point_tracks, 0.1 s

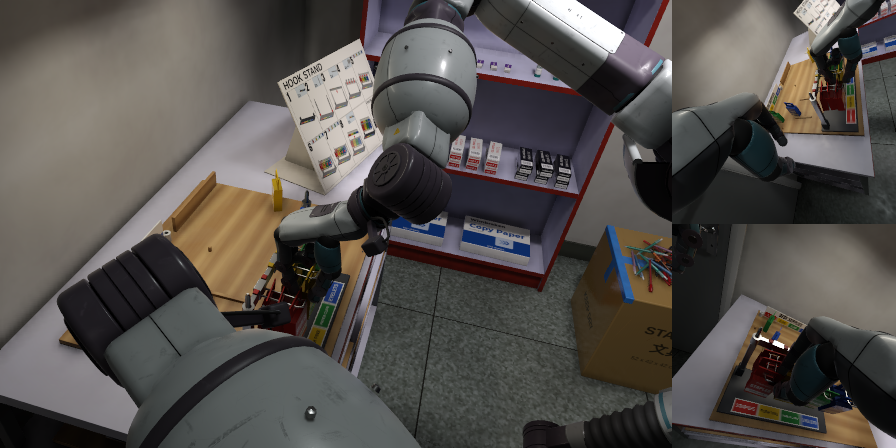R -55 95 808, -16 80 58, -90 -36 26, 7, tips 21 34 154, 25 67 155, 9 56 79. L -175 164 597, -8 79 60, 34 59 -73, 11, tips 21 -36 153, 23 -81 155, 9 -54 93. Base. Camera 756, 8 -79 -60
0: (309.8, 222.4, 0.739)
1: (307.4, 288.2, 0.805)
2: (291.8, 281.2, 0.812)
3: (0.021, 0.034, 0.154)
4: (0.025, 0.067, 0.155)
5: (0.009, 0.056, 0.079)
10: (169.6, 291.6, 0.524)
11: (183.2, 377.7, 0.585)
12: (179.7, 356.0, 0.608)
13: (0.021, -0.036, 0.153)
14: (0.023, -0.081, 0.155)
15: (0.009, -0.054, 0.093)
base: (0.000, 0.000, 0.000)

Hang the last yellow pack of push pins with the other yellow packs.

0: (308.6, 218.7, 0.735)
1: (306.3, 284.9, 0.801)
2: (291.9, 278.6, 0.808)
3: (0.020, 0.035, 0.153)
4: (0.025, 0.066, 0.154)
10: (169.6, 291.6, 0.524)
11: (183.2, 377.9, 0.585)
12: (179.7, 356.0, 0.608)
13: (0.022, -0.035, 0.153)
